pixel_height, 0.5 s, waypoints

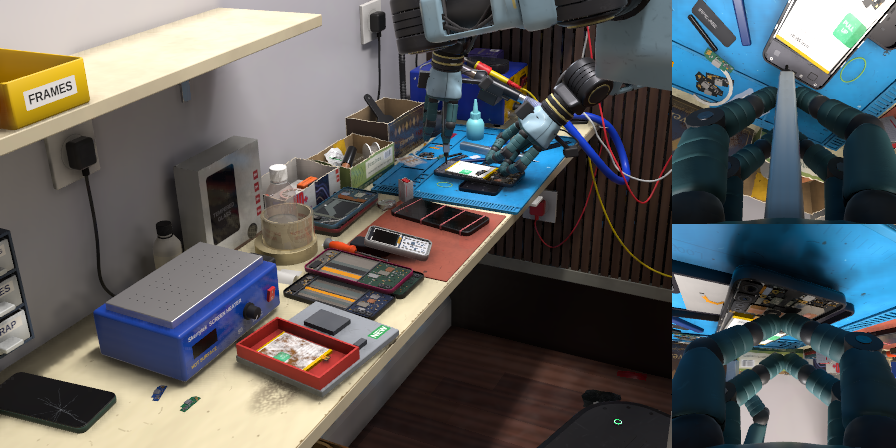R 273 605 1542, -71 70 5, -7 0 -100, 0, tips 17 -9 128, 19 5 126, -19 6 128, -19 -6 128. L 166 565 1618, -14 99 3, -2 3 -100, 7, tips 19 13 131, 19 -10 131, -19 -5 130, -19 6 130. Base. Camera 645, -2 42 91, 100 5 0

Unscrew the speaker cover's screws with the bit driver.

R496168031500500499500t501509496i500486494m500484492r500516492 L435135076500500500493t500484493i500524487m500520489r500479488 B500500500
